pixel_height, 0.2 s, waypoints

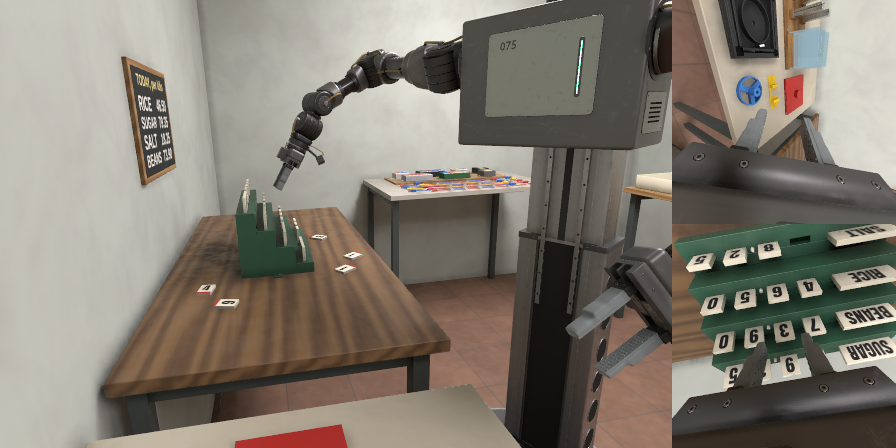R -191 206 1301, -48 86 -17, 27 -4 -96, 48. L 289 269 422, -81 56 -16, -59 -79 17, 47. Base. Camera 419, -1 25 97, 100 4 0

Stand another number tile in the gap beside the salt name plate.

R292194186504488473500 L593347150 B500500500
